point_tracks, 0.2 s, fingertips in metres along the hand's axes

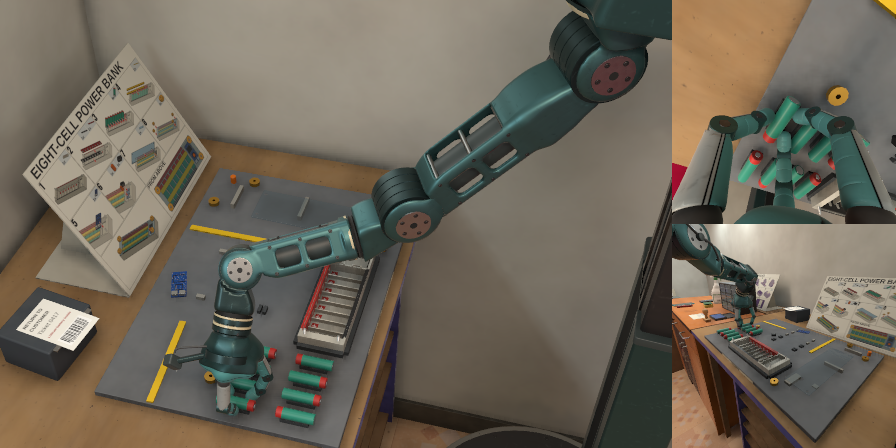R -160 280 1506, 0 73 69, 26 -66 70, 26, tips 0 -22 153, 18 10 153, -18 11 153. Base. Camera 1267, 0 -73 -68
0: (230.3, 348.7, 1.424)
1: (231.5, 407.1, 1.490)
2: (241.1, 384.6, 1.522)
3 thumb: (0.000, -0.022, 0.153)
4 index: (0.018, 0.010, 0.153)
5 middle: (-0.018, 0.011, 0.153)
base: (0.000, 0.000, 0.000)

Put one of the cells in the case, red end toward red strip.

0: (230.4, 348.9, 1.424)
1: (233.5, 402.9, 1.496)
2: (239.4, 389.0, 1.516)
3 thumb: (0.000, -0.016, 0.149)
4 index: (0.009, 0.005, 0.148)
5 middle: (-0.009, 0.006, 0.148)
